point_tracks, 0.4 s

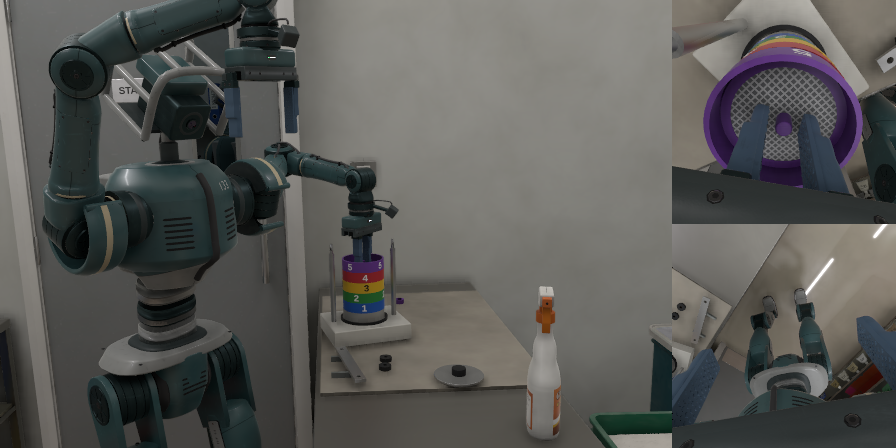R -113 -153 1013, 4 98 18, -65 16 -75, 110. L 69 95 1640, 3 98 18, -64 16 -75, 25. Base. Camera 601, -3 -98 -18
0: (259.4, 48.8, 0.991)
1: (292.2, 124.9, 1.061)
2: (232.3, 128.8, 0.964)
10: (360.6, 213.8, 1.618)
11: (356.5, 261.6, 1.623)
12: (367.1, 258.0, 1.657)
base: (0.000, 0.000, 0.000)

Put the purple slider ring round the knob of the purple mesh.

0: (259.6, 49.0, 0.991)
1: (292.3, 125.1, 1.062)
2: (232.5, 129.0, 0.965)
10: (362.5, 202.6, 1.622)
11: (358.4, 250.3, 1.627)
12: (368.9, 247.0, 1.661)
